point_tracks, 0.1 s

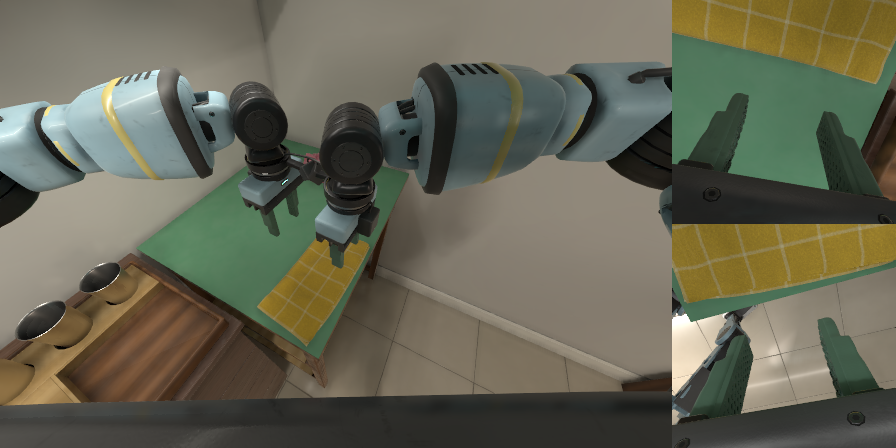R 18 46 413, 0 66 75, 50 -65 58, 50. L -107 -9 462, 0 67 75, -50 64 -58, 53. Base. Camera 510, 0 -66 -75
0: (347.4, 199.7, 0.323)
1: (335.4, 262.2, 0.393)
2: (353.3, 234.9, 0.433)
10: (270.7, 169.7, 0.373)
11: (271.3, 230.5, 0.441)
12: (293.8, 208.2, 0.483)
base: (0.000, 0.000, 0.000)

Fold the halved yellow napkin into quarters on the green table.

0: (354.7, 200.8, 0.374)
1: (342.2, 256.9, 0.442)
2: (359.0, 231.4, 0.486)
10: (291.2, 175.9, 0.418)
11: (288.8, 230.1, 0.487)
12: (308.0, 209.6, 0.529)
